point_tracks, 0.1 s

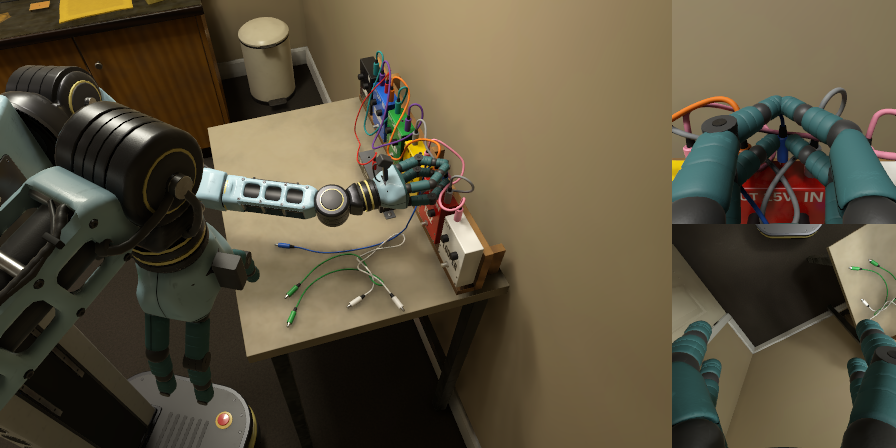R -123 99 494, 4 62 78, 23 -77 60, 112, tips 19 -66 131, 19 66 131, -19 66 131, -19 -66 131. L 204 -97 962, 96 -29 6, 26 75 -61, 0, tips 19 3 131, 19 -6 132, -19 -11 131, -19 9 131. Base. Camera 888, -4 -62 -78
0: (176.1, 252.7, 0.401)
1: (183.6, 386.6, 0.455)
2: (234.1, 268.1, 0.534)
3: (0.019, -0.066, 0.131)
4: (0.019, 0.066, 0.131)
5: (-0.019, 0.066, 0.131)
6: (-0.019, -0.066, 0.131)
10: (381.7, 190.2, 0.955)
11: (442.8, 176.2, 0.956)
12: (438.8, 169.1, 0.968)
13: (0.019, 0.003, 0.131)
14: (0.019, -0.006, 0.132)
15: (-0.019, -0.011, 0.131)
16: (-0.019, 0.009, 0.131)
base: (0.000, 0.000, 0.000)

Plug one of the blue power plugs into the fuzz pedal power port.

0: (176.1, 252.9, 0.401)
1: (183.6, 386.7, 0.455)
2: (234.1, 268.2, 0.534)
10: (381.6, 191.4, 0.960)
11: (442.5, 177.6, 0.961)
12: (438.4, 170.4, 0.973)
13: (0.019, -0.021, 0.114)
14: (0.019, 0.032, 0.103)
15: (-0.019, 0.024, 0.107)
16: (-0.019, -0.026, 0.107)
